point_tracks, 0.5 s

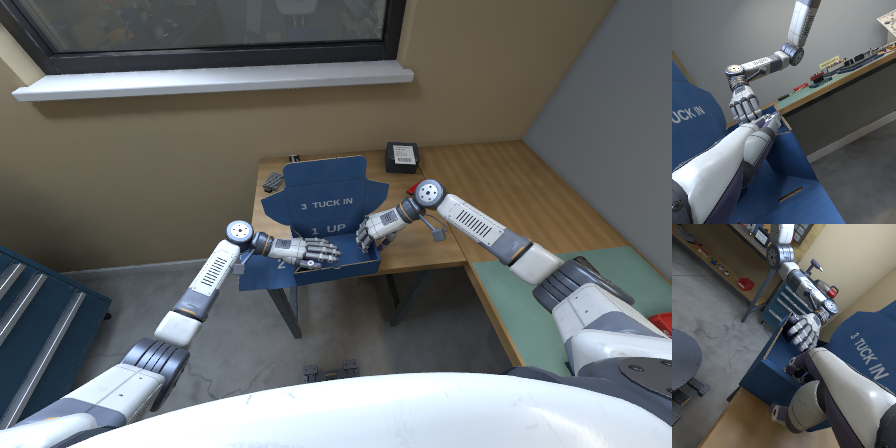R 109 71 700, -15 63 76, -97 6 -25, 28, tips 15 25 124, 21 68 126, 4 67 125, -13 69 121, -27 70 109. L -74 141 696, 48 69 54, -88 36 31, 28, tips 50 -106 74, 27 -144 96, 5 -154 102, -18 -144 98, -40 -123 85. Base. Head -7 52. Camera 1501, 0 -62 -79
0: (384.7, 221.2, 0.610)
1: (379.5, 246.6, 0.706)
2: (364.3, 248.1, 0.694)
3: (0.015, 0.025, 0.124)
4: (0.021, 0.068, 0.126)
5: (0.004, 0.067, 0.125)
6: (-0.013, 0.069, 0.121)
7: (-0.027, 0.070, 0.109)
10: (285.5, 244.8, 0.631)
11: (302.9, 273.6, 0.704)
12: (316.8, 268.7, 0.689)
13: (0.050, -0.106, 0.074)
14: (0.027, -0.144, 0.096)
15: (0.005, -0.154, 0.102)
16: (-0.018, -0.144, 0.098)
17: (-0.040, -0.123, 0.085)
base: (0.000, 0.000, 0.000)
head: (-0.117, 0.909)

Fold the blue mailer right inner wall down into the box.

0: (386.2, 208.5, 0.567)
1: (387.4, 237.5, 0.662)
2: (370.4, 238.3, 0.660)
3: (0.015, 0.026, 0.124)
5: (0.004, 0.068, 0.125)
6: (-0.013, 0.068, 0.121)
7: (-0.028, 0.071, 0.109)
10: (285.8, 248.8, 0.640)
11: (302.2, 276.9, 0.714)
12: (317.1, 271.9, 0.698)
13: (0.053, -0.102, 0.078)
14: (0.027, -0.144, 0.097)
15: (0.004, -0.153, 0.102)
17: (-0.040, -0.121, 0.087)
